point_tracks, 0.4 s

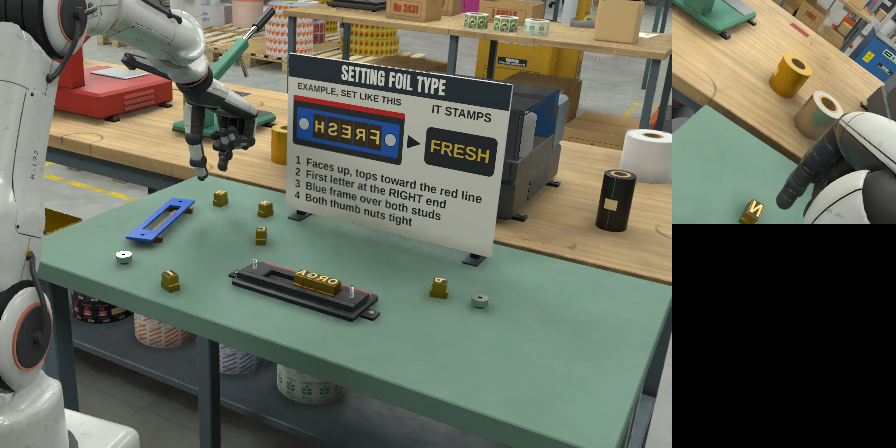R -236 -112 1488, -7 91 41, 50 -32 81, 22, tips 21 36 176, 21 97 178, 9 61 105, -14 57 94, -30 56 85. Base. Camera 553, 4 -93 -37
0: (212.6, 103.7, 1.439)
1: (205.0, 167.4, 1.471)
2: (218.7, 161.7, 1.505)
3: (0.021, 0.036, 0.176)
4: (0.021, 0.097, 0.178)
5: (0.009, 0.061, 0.105)
6: (-0.014, 0.057, 0.094)
7: (-0.030, 0.056, 0.085)
base: (0.000, 0.000, 0.000)

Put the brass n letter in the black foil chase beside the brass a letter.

0: (215.1, 107.6, 1.478)
1: (209.2, 170.2, 1.506)
2: (222.4, 165.0, 1.540)
4: (0.021, 0.097, 0.177)
5: (0.009, 0.061, 0.106)
7: (-0.030, 0.056, 0.084)
